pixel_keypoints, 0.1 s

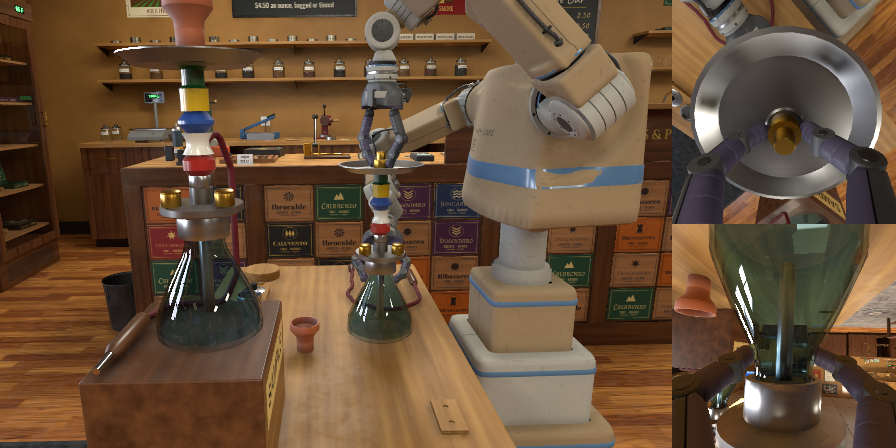R 93 110 1042, -12 65 -75, 99 2 -14, 50, tips 0 -33 146, 0 33 146. L 89 -128 981, 1 97 23, 74 15 -66, 25, tips 0 21 147, 0 -20 148. Base. Camera 462, -1 -97 -22

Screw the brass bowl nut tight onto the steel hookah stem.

R546521501530578500556580502t500524493i500466488 L545310501549403506538402496t500477487i500531482 B500500500
